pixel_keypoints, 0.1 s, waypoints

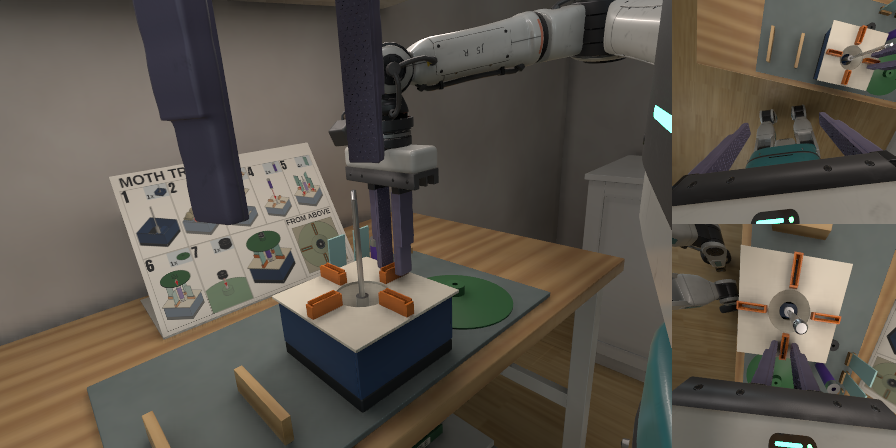R 84 55 580, 9 95 30, -62 -18 76, 24. L -15 -34 228, 10 95 31, 52 -31 80, 128. Camera 364, -10 -95 -30

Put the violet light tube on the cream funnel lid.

R551416495567545495545534496 L443094499
